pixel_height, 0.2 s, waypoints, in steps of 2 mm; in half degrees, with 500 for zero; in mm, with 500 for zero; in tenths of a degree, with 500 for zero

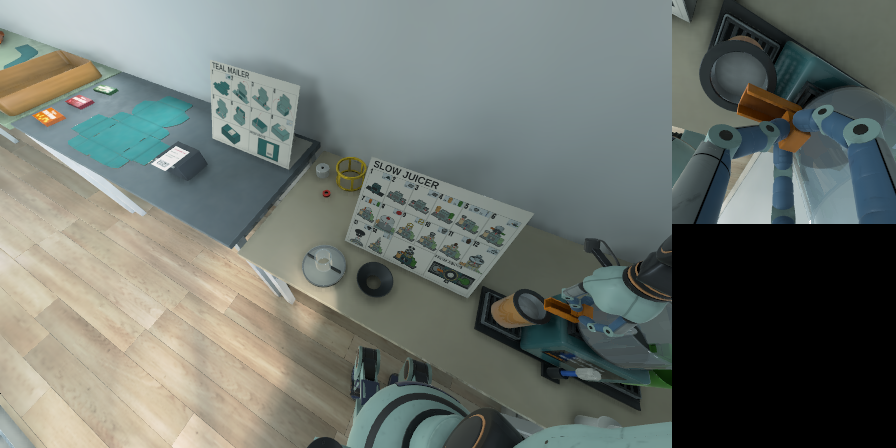R 517 495 104, 18 98 -4, 87 -18 -47, 12, tips 0 -3 143, 16 9 144, -19 10 145. Base. Camera 1462, 0 84 54, 100 0 0

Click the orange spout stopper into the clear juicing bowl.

R572309475500500501514t500524481i465480472m537480471 B500500500
